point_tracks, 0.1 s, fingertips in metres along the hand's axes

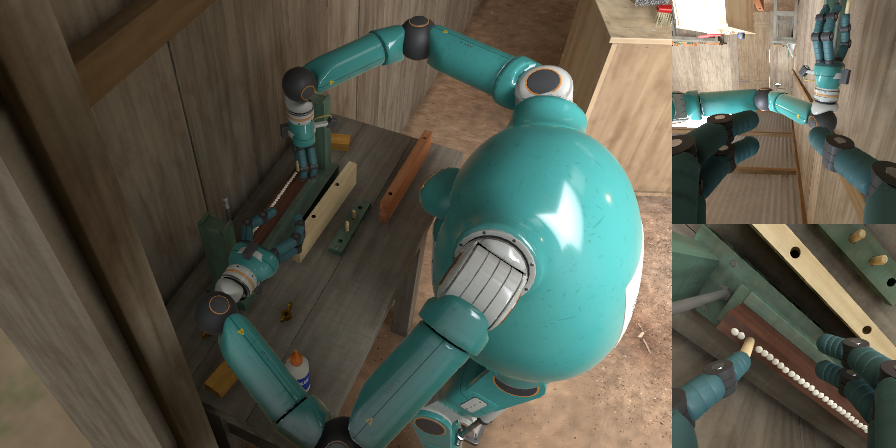R -80 -140 1468, -1 64 77, 32 73 -61, 51, tips 0 -35 145, 12 33 147, -12 32 147. L -100 -9 1171, 43 -67 61, -90 -33 27, 38, tips 0 28 146, 12 -28 147, -12 -27 147. Base. Camera 1162, 0 -66 -75
0: (299.8, 125.4, 1.376)
1: (297.0, 154.2, 1.489)
2: (305.7, 174.2, 1.446)
3 thumb: (0.000, -0.035, 0.145)
4 index: (0.012, 0.033, 0.147)
5 middle: (-0.012, 0.032, 0.147)
10: (250.0, 263.3, 1.098)
11: (268.9, 213.3, 1.179)
12: (296.1, 223.4, 1.163)
13 thumb: (0.000, 0.028, 0.146)
14 index: (0.012, -0.028, 0.147)
15 middle: (-0.012, -0.027, 0.147)
base: (0.000, 0.000, 0.000)

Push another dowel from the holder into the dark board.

0: (300.6, 130.6, 1.389)
1: (298.7, 159.9, 1.501)
2: (307.2, 178.9, 1.458)
3 thumb: (0.000, -0.034, 0.146)
4 index: (0.012, 0.034, 0.147)
5 middle: (-0.012, 0.032, 0.146)
10: (249.4, 262.7, 1.098)
11: (268.2, 212.8, 1.179)
12: (295.4, 222.8, 1.163)
15 middle: (-0.012, -0.026, 0.146)
